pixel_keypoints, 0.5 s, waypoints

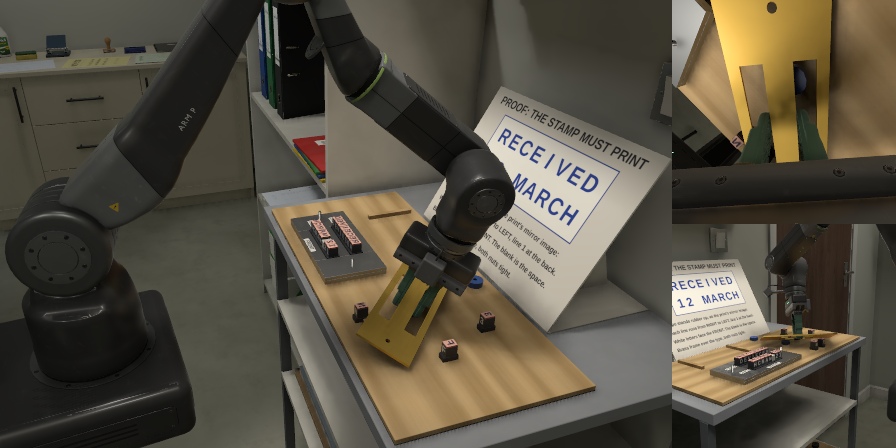R 113 120 888, -34 75 57, 85 51 -16, 24. Base. Camera 554, 0 -89 -46

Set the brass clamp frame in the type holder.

R587501501567599491579606492 B500500500
